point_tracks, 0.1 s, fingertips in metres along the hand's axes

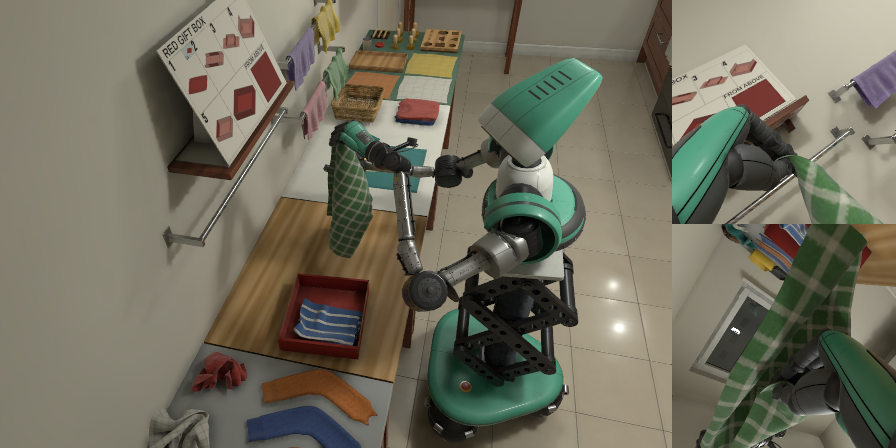R 33 -136 1619, -14 -13 -98, 1 99 -13, 0, tips 14 42 124, 22 50 126, 3 50 126, -12 46 122, -28 49 109. L 12 -241 1442, -55 5 83, 46 85 25, 0, tips 14 -44 124, 22 -50 126, 6 -50 126, -12 -47 122, -28 -49 109. Base. Camera 1303, -6 -73 -68
0: (349.6, 187.6, 1.737)
1: (345.4, 177.2, 1.621)
2: (345.5, 183.3, 1.618)
3 thumb: (0.014, 0.042, 0.124)
4 index: (0.022, 0.050, 0.126)
5 middle: (0.003, 0.050, 0.126)
6 ring: (-0.012, 0.046, 0.122)
7 little: (-0.028, 0.049, 0.109)
10: (364.9, 129.5, 1.342)
11: (340.9, 141.2, 1.444)
12: (337.7, 134.9, 1.439)
13 thumb: (0.014, -0.044, 0.124)
14 index: (0.022, -0.050, 0.126)
15 middle: (0.006, -0.050, 0.126)
16 ring: (-0.012, -0.047, 0.122)
17 little: (-0.028, -0.049, 0.109)
base: (0.000, 0.000, 0.000)

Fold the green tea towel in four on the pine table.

0: (349.1, 182.2, 1.744)
1: (345.5, 174.0, 1.625)
2: (345.2, 180.2, 1.624)
3 thumb: (0.021, 0.085, 0.097)
4 index: (0.018, 0.024, 0.112)
5 middle: (0.006, 0.036, 0.117)
10: (362.5, 129.0, 1.344)
11: (338.3, 141.4, 1.445)
12: (335.0, 135.1, 1.440)
13 thumb: (0.021, -0.084, 0.098)
14 index: (0.017, -0.025, 0.112)
15 middle: (0.005, -0.036, 0.118)
